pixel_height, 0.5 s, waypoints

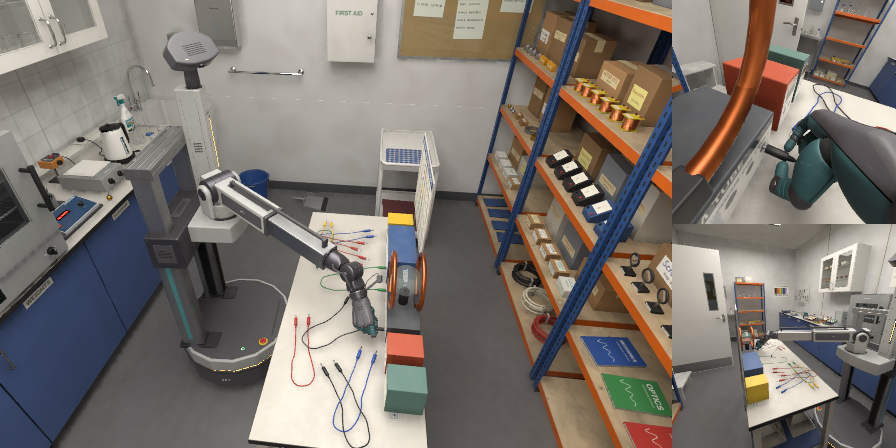R 151 1124 896, 44 90 -4, -9 0 -100, 1, tips 16 32 105, 18 62 104, 7 33 72, -8 29 67, -17 31 58. Base. Camera 1152, 0 59 81, 100 -1 0

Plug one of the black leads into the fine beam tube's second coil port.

R373330029499503496504t501499500i500502501m499504514r499502510l500501511 B500500500
